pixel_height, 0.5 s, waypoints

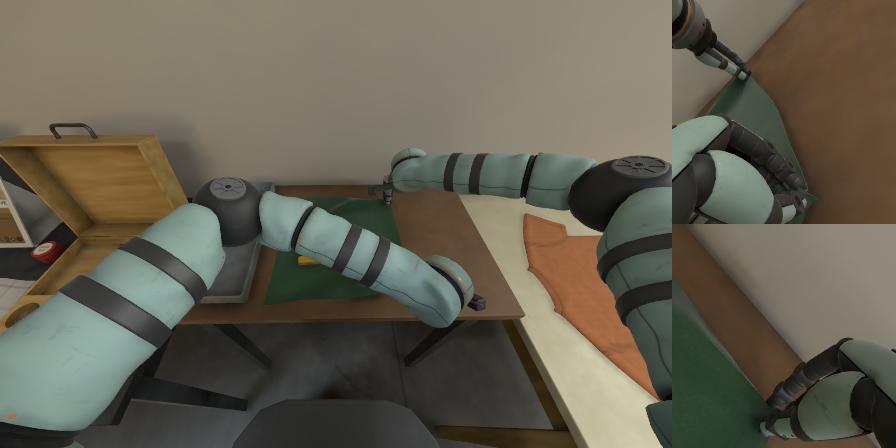R 154 455 495, 5 100 1, 1 -1 100, 0, tips 13 35 106, 18 49 105, 3 42 106. L 151 454 234, 5 100 3, 2 3 -100, 0, tips 13 -35 102, 18 -46 104, 4 -45 104. Base. Head 0 39. Camera 480, 0 75 66, 100 0 0

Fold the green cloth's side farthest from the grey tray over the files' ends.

R387197034t501517493i499490497m501491496 L404277035t501492497i499508498m500502499 B500500500
